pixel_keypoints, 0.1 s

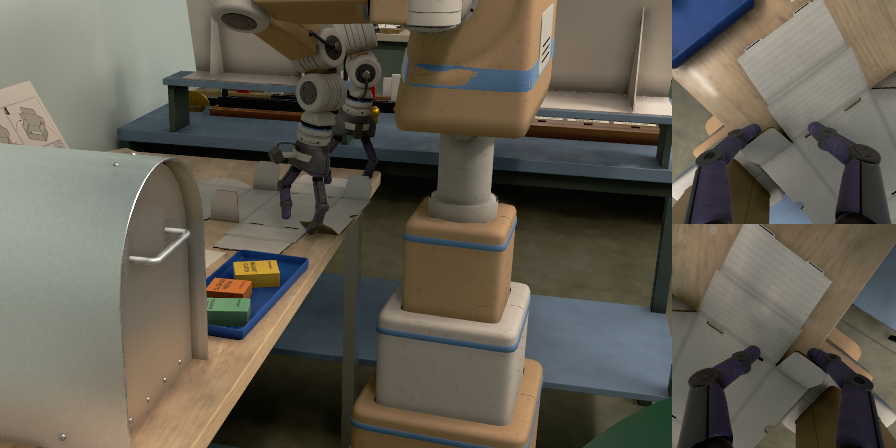R 19 -95 1912, -15 90 41, 96 3 28, 55, tips 0 -36 146, 0 35 146. L -67 -8 1659, -18 93 33, -63 -36 68, 55, tips 0 36 146, 0 -35 147. Base. Camera 580, 2 -94 -33

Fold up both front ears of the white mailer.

R513338490486419489524424488t500500500i500499500 L474380506453465504478484508i500501500
